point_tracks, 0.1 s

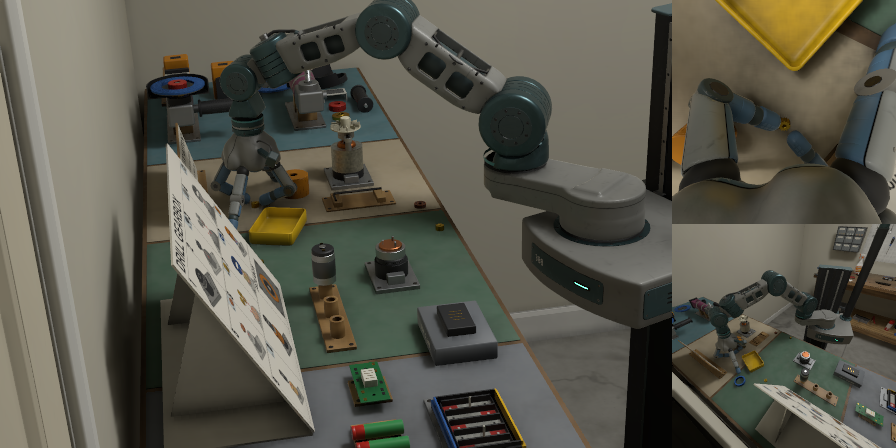R -152 -26 2122, 5 91 42, -96 -7 28, 18, tips 0 -19 127, 126 0 136, 0 18 127, -125 0 137. Base. Camera 838, -6 -91 -41
0: (249.4, 149.8, 2.072)
1: (264.1, 209.8, 2.116)
2: (245.3, 208.4, 2.127)
3: (0.000, -0.019, 0.127)
4: (0.126, 0.000, 0.136)
5: (0.000, 0.018, 0.127)
6: (-0.125, 0.000, 0.137)
base: (0.000, 0.000, 0.000)

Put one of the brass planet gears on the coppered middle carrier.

0: (249.4, 152.2, 2.074)
1: (264.0, 212.0, 2.118)
2: (245.9, 210.7, 2.129)
3: (0.000, -0.016, 0.127)
4: (0.126, 0.000, 0.137)
5: (0.000, 0.016, 0.127)
6: (-0.124, 0.000, 0.138)
